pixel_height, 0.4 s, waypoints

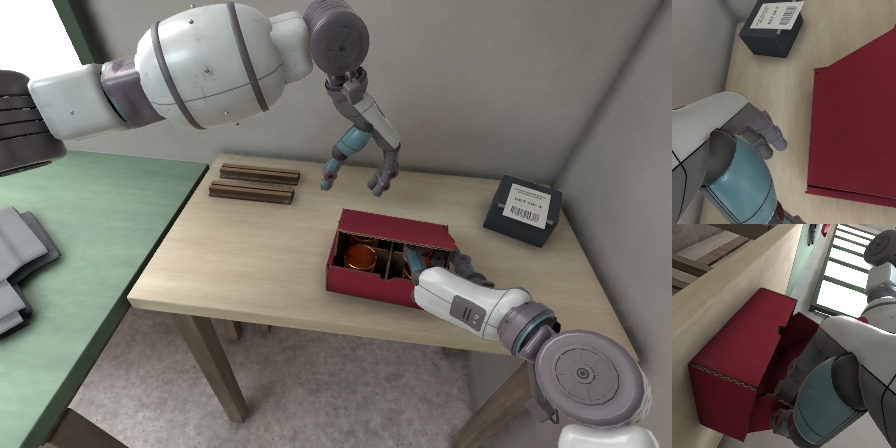R 182 415 356, 18 29 94, -98 0 19, 5, tips 20 41 152, 30 59 154, 6 74 153. L 46 397 512, -30 95 -12, -88 -32 -34, 88, tips 21 -4 153, 30 -112 155, 6 -112 154. Base. Camera 522, 2 70 71, 100 -3 0

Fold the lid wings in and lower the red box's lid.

R442255107500500500495t502505499i499495499m500499500 L373188119479484521501t500500500i500500500m500500500 B500500500
